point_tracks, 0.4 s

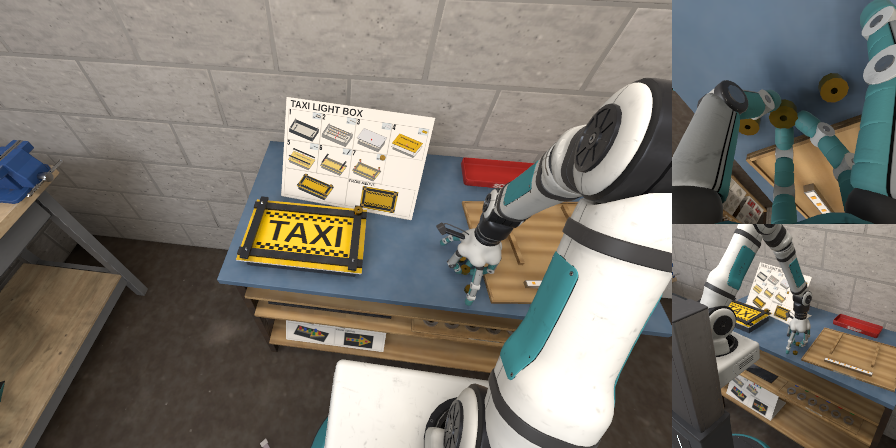R 345 118 866, 0 60 80, 99 -12 10, 20, tips 0 -18 146, 89 -29 145, 11 14 146, -10 15 146, -89 -29 145. Base. Head 8 53. Camera 796, 0 -60 -80
0: (481.5, 242.4, 0.770)
1: (457.9, 268.5, 0.864)
2: (472.2, 266.5, 0.868)
3: (0.000, -0.018, 0.146)
4: (0.089, -0.029, 0.145)
5: (0.011, 0.014, 0.146)
6: (-0.010, 0.015, 0.146)
7: (-0.089, -0.029, 0.145)
base: (0.000, 0.000, 0.000)
head: (0.140, 0.926)

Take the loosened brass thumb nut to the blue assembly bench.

0: (481.6, 247.2, 0.784)
1: (460.6, 271.0, 0.881)
2: (469.8, 271.1, 0.881)
3: (0.000, -0.007, 0.139)
5: (0.005, 0.005, 0.141)
6: (-0.005, 0.007, 0.142)
head: (0.138, 0.926)
